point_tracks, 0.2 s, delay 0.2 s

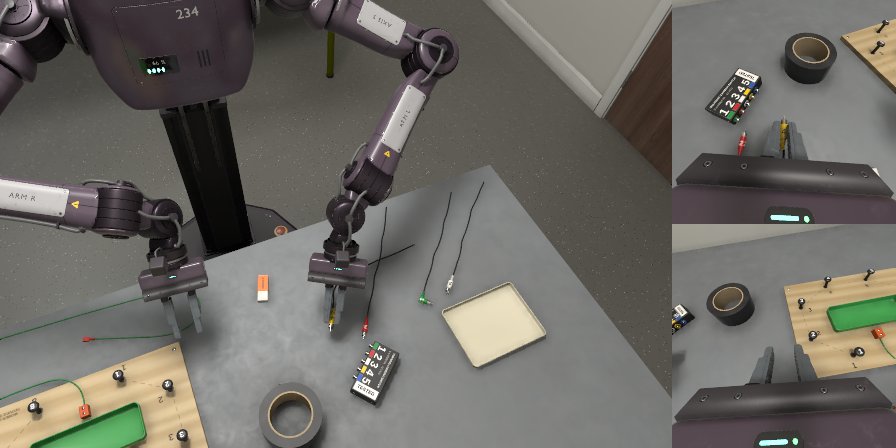R -271 190 943, 19 96 21, -95 23 -20, 28. L -7 184 1022, -12 97 21, -99 -13 5, 9. Camera 1013, 3 -56 -83
0: (169.8, 265.2, 0.918)
1: (200.2, 323.3, 0.948)
2: (173.4, 330.6, 0.938)
10: (338.7, 257.8, 0.997)
11: (323.9, 314.6, 1.023)
12: (338.7, 316.7, 1.021)

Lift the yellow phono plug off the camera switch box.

0: (169.8, 265.3, 0.918)
1: (200.1, 323.4, 0.948)
2: (173.4, 330.7, 0.938)
10: (290.2, 248.9, 1.009)
11: (291.6, 307.1, 1.033)
12: (301.5, 305.8, 1.035)
